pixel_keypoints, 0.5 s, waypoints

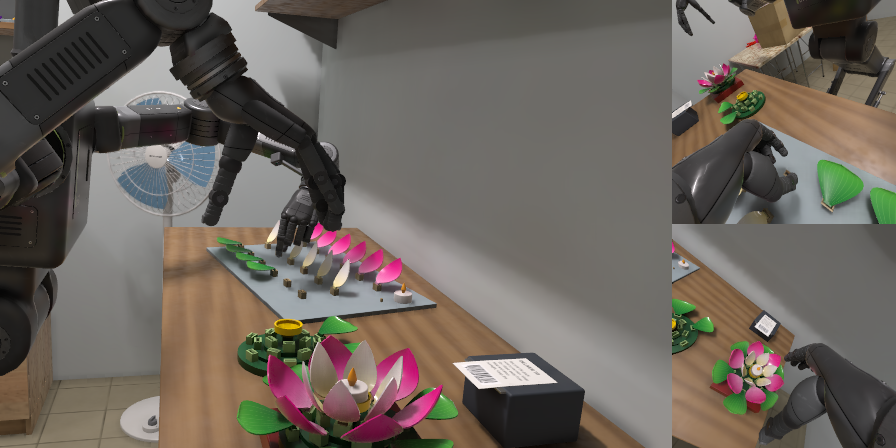R -66 -9 624, -7 98 21, 97 1 26, 96, tips 15 -12 123, 21 106 124, 4 106 125, -13 107 122, -28 104 102. L -116 54 1339, -31 92 22, 15 -19 97, 16, tips 15 -25 124, 15 -68 125, 7 -43 74, -10 -41 66, -21 -39 59. Base. Camera 425, 6 -98 -21

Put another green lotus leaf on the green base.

R439304501376483501489485501 L456464562438536549444543549t500500500i500500500m500500499r500500499l500500500 B500500500
